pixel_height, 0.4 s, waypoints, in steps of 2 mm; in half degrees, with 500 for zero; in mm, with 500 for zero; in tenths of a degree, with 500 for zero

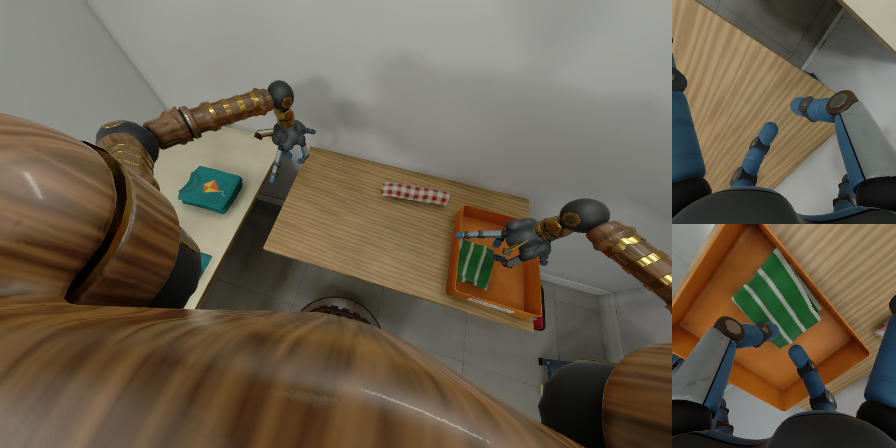R 556 773 256, -9 100 3, 30 0 95, 25, tips 0 -22 179, 146 0 158, 0 22 179, -146 0 158. L -174 771 662, -1 100 1, -86 -1 51, 30, tips 0 25 179, 145 0 158, 0 -25 179, -146 0 157. Base. Camera 1780, 0 91 42, 100 0 0

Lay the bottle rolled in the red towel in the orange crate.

R497249504500500500512t500486504i494500505m500515504r505500505 L294156504500500500500t500500500i501500499m500499500r500500500 B500500500
